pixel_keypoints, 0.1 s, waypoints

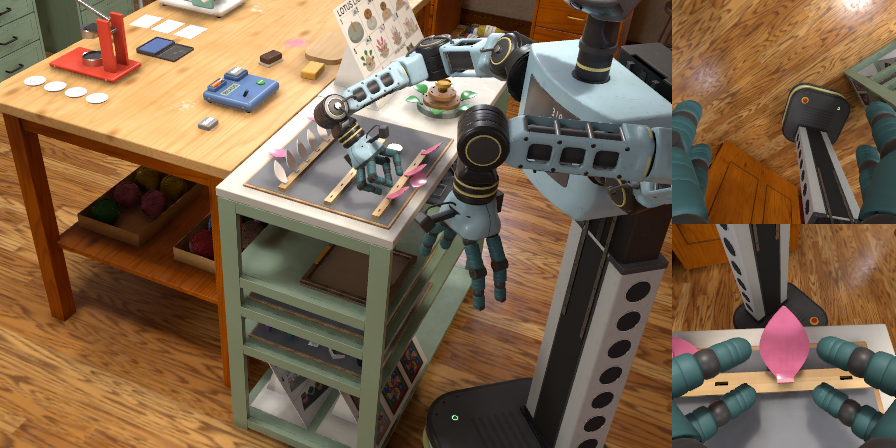R 130 -86 1829, 64 76 10, -47 49 -73, 39, tips 19 -27 111, 19 28 112, -19 28 112, -19 -27 112. L 182 66 1156, -3 81 59, -48 -53 70, 112, tips 19 66 131, 19 -66 131, -19 -66 131, -19 66 131. Base. Camera 1918, 3 -81 -59

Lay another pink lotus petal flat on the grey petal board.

R514359496552412499541429495t500501500i500499500m500499500r500501499 L635465500598530500652607500 B500501500
